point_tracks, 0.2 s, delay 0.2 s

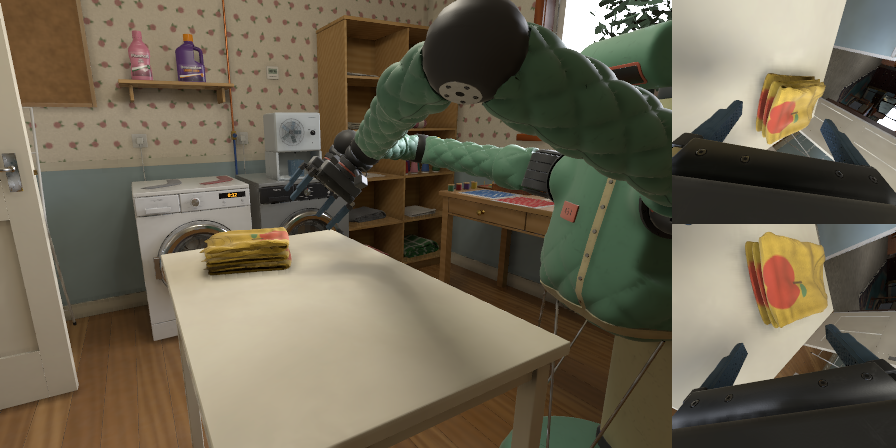R -93 -68 1107, -62 78 -6, -73 -60 -32, 110. L -58 -34 964, -66 74 10, -73 -61 -32, 110. Camera 343, -2 -97 -24
0: (328.8, 167.3, 1.114)
1: (319.7, 213.1, 1.127)
2: (285.7, 185.1, 1.086)
10: (343.5, 173.7, 0.951)
11: (292.2, 193.4, 0.943)
12: (330.7, 225.3, 0.984)

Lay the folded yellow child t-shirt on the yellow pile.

0: (324.0, 144.0, 1.102)
1: (323.6, 191.4, 1.125)
2: (284.6, 169.9, 1.085)
10: (339.6, 146.9, 0.920)
11: (291.7, 177.2, 0.918)
12: (337.1, 202.2, 0.958)
